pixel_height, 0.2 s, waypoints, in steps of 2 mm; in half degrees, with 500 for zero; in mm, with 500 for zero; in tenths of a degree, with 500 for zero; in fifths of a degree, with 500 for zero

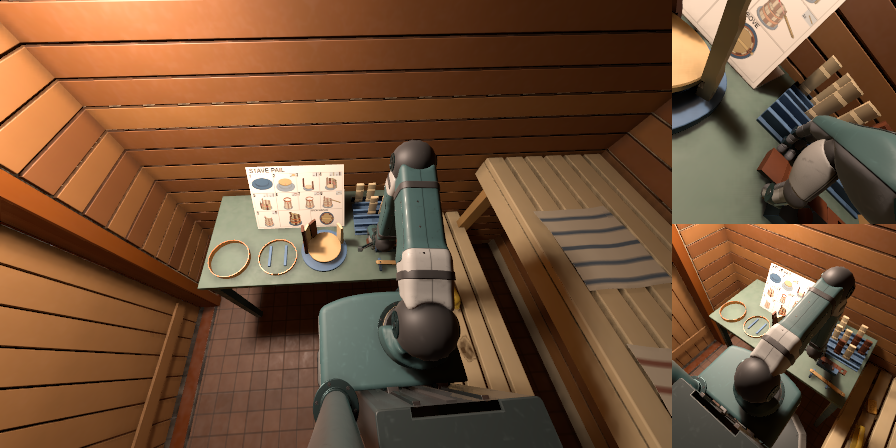R 166 925 485, 6 100 -2, -5 2 100, 46, tips 15 15 124, 23 78 125, 6 75 125. Base. Head -4 58. Camera 1744, 0 85 53, 100 0 0

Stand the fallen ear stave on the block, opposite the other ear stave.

R371238419500500500506i500500500m500513501 B500500500
